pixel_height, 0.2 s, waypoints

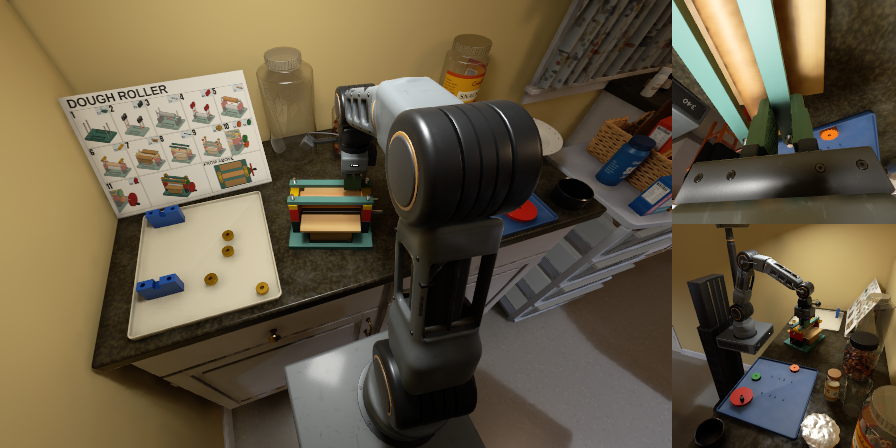R 38 467 506, 0 100 0, 0 0 100, 17. Base. Camera 602, 0 78 63, 100 0 0

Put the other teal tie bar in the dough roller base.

R351181132500500500483 B500500500
